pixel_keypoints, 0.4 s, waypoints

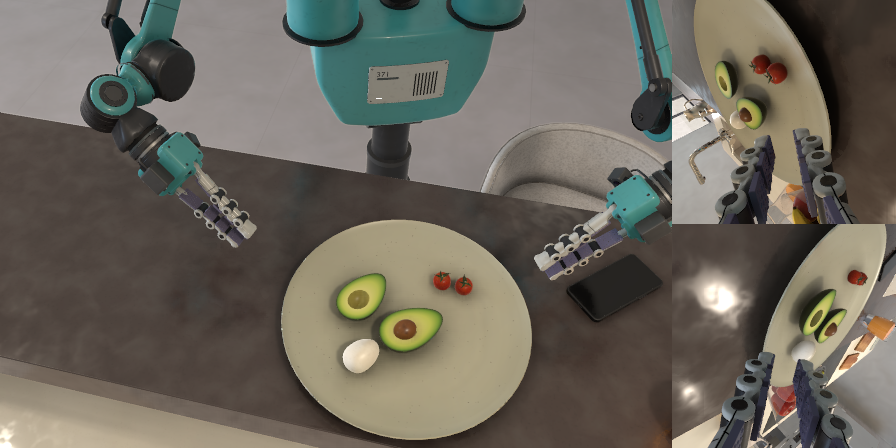R -149 8 915, 68 70 22, 64 -43 -63, 19. L 318 56 887, -75 56 35, 64 47 61, 19. Camera 839, 0 -63 -78

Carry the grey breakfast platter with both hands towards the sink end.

R358489548412575519421556516 L811557534736622510731602508
